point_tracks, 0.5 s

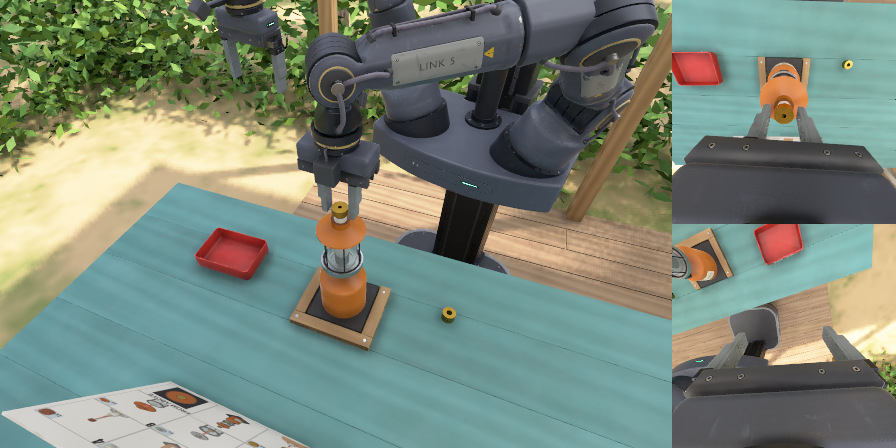R -151 -283 754, 4 69 72, -81 -40 43, 110. L 7 -28 626, 4 70 72, 89 30 -34, 37. Base. Camera 710, -4 -69 -72
0: (244.1, 9.1, 0.668)
1: (282.2, 84.8, 0.726)
2: (233.6, 68.9, 0.782)
10: (336.4, 142.4, 0.540)
11: (355.4, 210.6, 0.616)
12: (323.5, 200.6, 0.635)
base: (0.000, 0.000, 0.000)

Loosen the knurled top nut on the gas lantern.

0: (244.1, 9.0, 0.668)
1: (282.1, 84.9, 0.726)
2: (233.5, 68.9, 0.782)
10: (336.3, 142.5, 0.539)
11: (343.3, 208.9, 0.620)
12: (335.3, 202.5, 0.631)
